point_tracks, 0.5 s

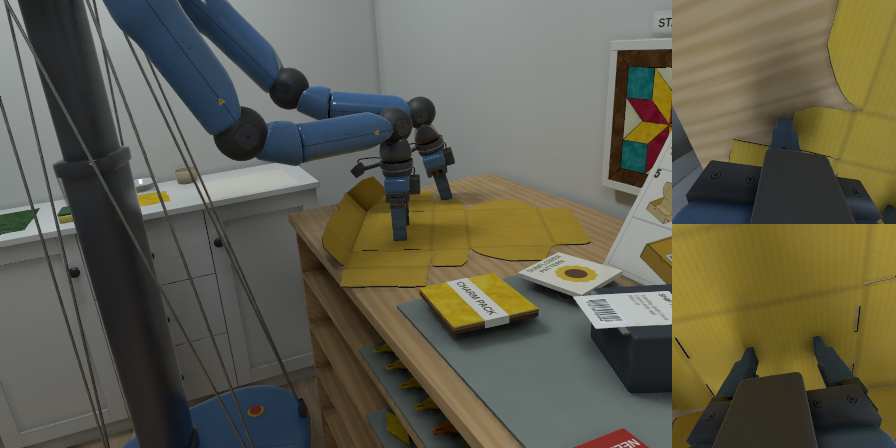R 144 7 1143, 11 94 33, -18 35 -92, 80. L 281 -76 1331, 36 86 37, -15 44 -88, 0. Base. Camera 419, -10 -94 -33
0: (396.5, 173.5, 1.103)
1: (401.9, 218.6, 1.189)
2: (398.9, 234.8, 1.097)
10: (431.2, 150.7, 1.287)
11: (444.9, 194.9, 1.322)
12: (444.6, 191.9, 1.340)
base: (0.000, 0.000, 0.000)

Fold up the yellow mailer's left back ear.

0: (396.3, 180.7, 1.107)
1: (401.1, 225.1, 1.193)
2: (398.4, 241.8, 1.101)
10: (432.1, 148.3, 1.284)
11: (445.8, 193.8, 1.311)
12: (445.6, 191.3, 1.329)
base: (0.000, 0.000, 0.001)
